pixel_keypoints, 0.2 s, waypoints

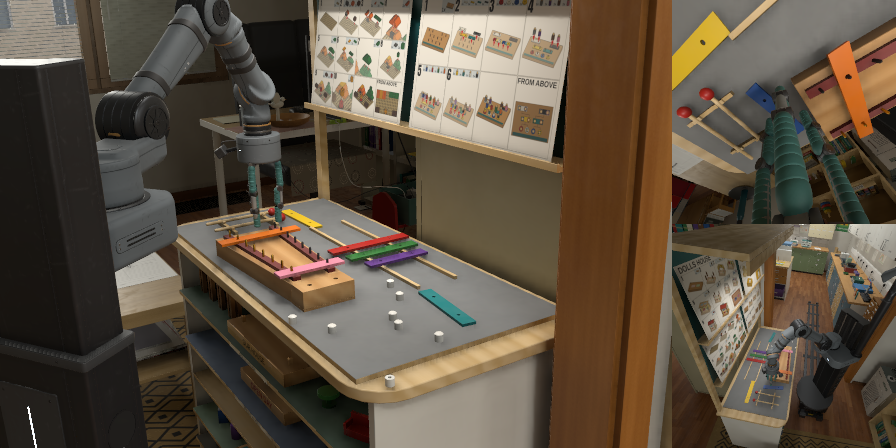R -170 -16 1765, 4 96 29, 62 20 -76, 52. Base. Camera 586, -4 -95 -31

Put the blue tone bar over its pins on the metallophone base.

R424424512419492512436502513 B500500500
